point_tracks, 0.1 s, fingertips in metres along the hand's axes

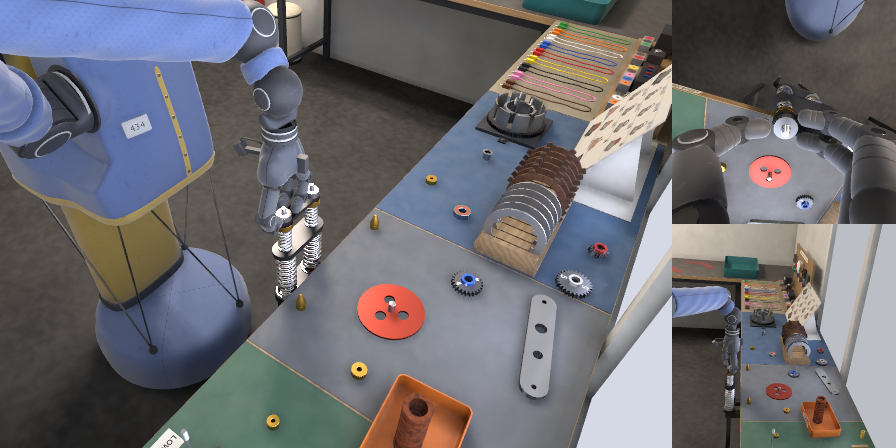R -101 -14 951, -4 73 68, 35 -63 70, 31, tips 0 -27 159, 15 26 161, -15 26 160. Base. Camera 782, 3 -73 -68
0: (280.0, 165.1, 0.869)
1: (276.4, 224.3, 0.933)
2: (287.7, 207.9, 0.969)
3 thumb: (0.000, -0.027, 0.159)
4 index: (0.015, 0.026, 0.161)
5 middle: (-0.015, 0.026, 0.160)
base: (0.000, 0.000, 0.000)

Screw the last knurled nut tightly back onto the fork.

0: (279.6, 165.0, 0.870)
1: (281.9, 225.1, 0.933)
2: (282.5, 207.4, 0.970)
4 index: (0.015, 0.026, 0.160)
